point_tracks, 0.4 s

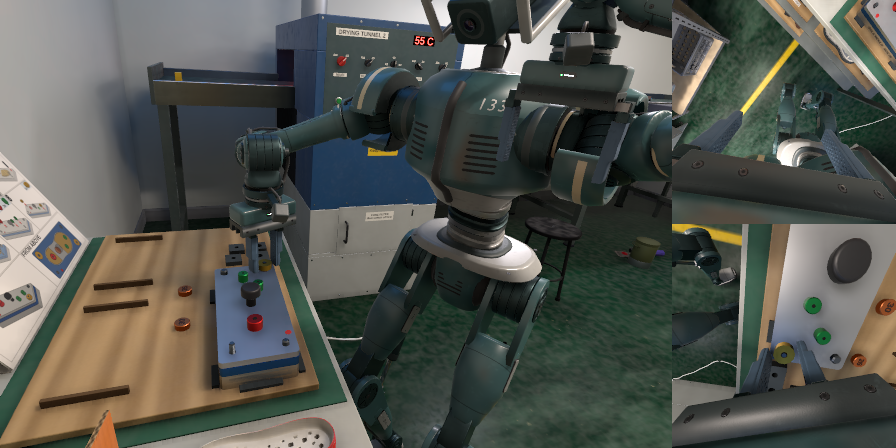R -135 71 729, -6 91 40, -75 22 -62, 36. L 281 -82 510, -7 91 40, -70 -33 63, 110. Base. Camera 444, 6 -91 -40
0: (262.6, 201.3, 0.681)
1: (276.1, 256.7, 0.746)
2: (250.4, 265.1, 0.712)
10: (576.5, 62.7, 0.462)
11: (499.9, 150.5, 0.552)
12: (603.8, 172.9, 0.469)
base: (0.000, 0.000, 0.000)

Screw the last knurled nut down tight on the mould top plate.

0: (262.5, 196.0, 0.678)
1: (277.6, 251.6, 0.746)
2: (248.7, 260.8, 0.707)
